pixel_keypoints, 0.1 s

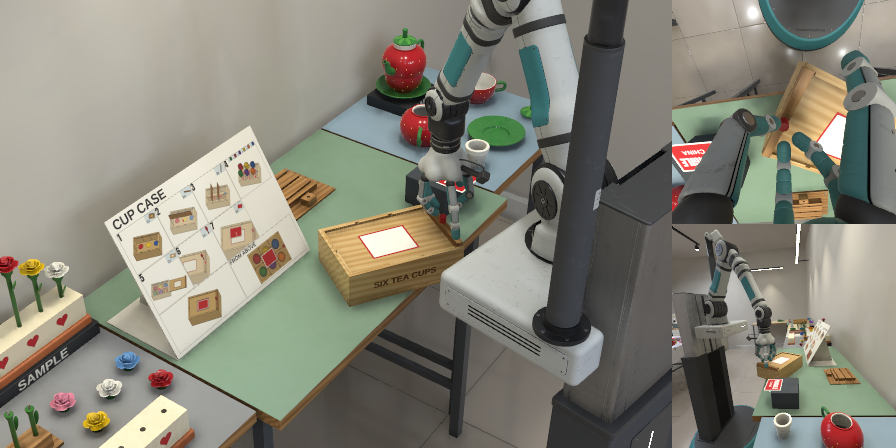R 223 -35 2265, 3 81 58, -99 -6 13, 22, tips 0 -20 146, 95 -31 142, 11 15 145, -11 15 145, -94 -31 142. Base. Camera 1435, -1 -81 -59

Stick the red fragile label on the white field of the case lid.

R608389495617464495594462495t500498500i514495490m502503501r499502501l488496492 B500500500
